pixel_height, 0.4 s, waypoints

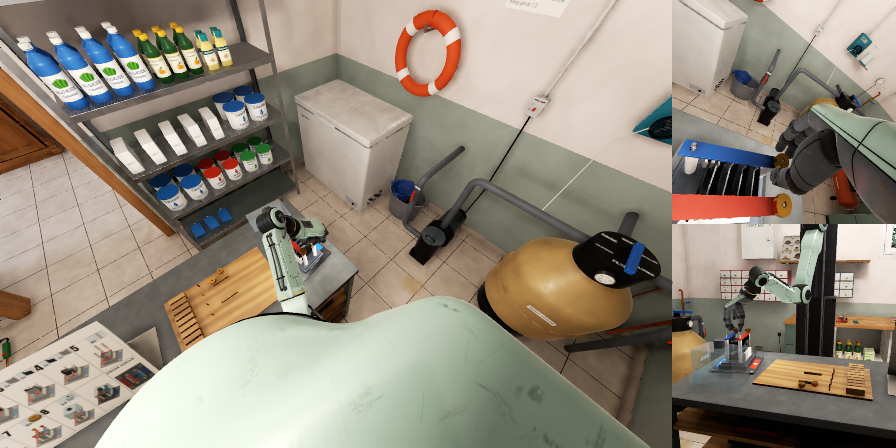R -95 780 471, 0 100 -1, 89 0 47, 26, tips 19 33 149, 31 79 150, 8 79 150, -13 49 80. Base. Camera 940, 0 82 58, 100 0 0

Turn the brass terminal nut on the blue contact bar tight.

R312239162501427500501t500500500i500500500m500499500r500500500 B500500500
